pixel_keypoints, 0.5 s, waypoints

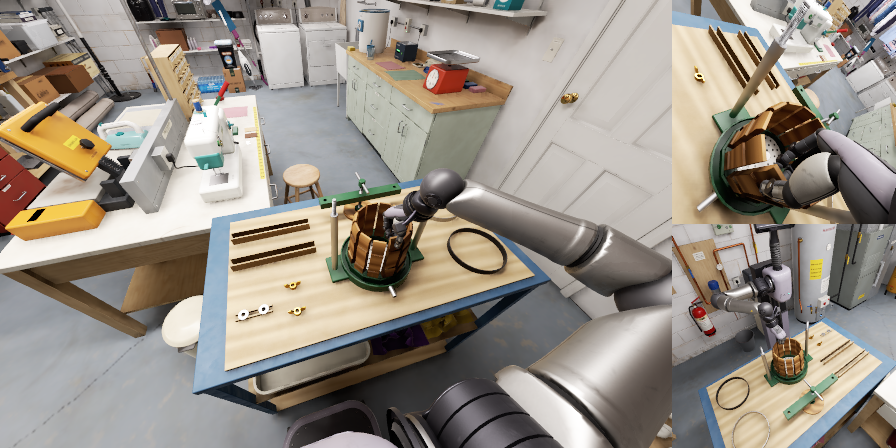R 142 38 567, 7 81 58, -44 -49 75, 5, tips 14 21 105, 17 40 102, 3 37 98, -8 34 56. Base. Head -16 47. Camera 1500, 0 -68 -73

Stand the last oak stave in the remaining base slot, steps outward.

R558467529557530530552525520t500510498i500496498m501496498r500501500 B500500500
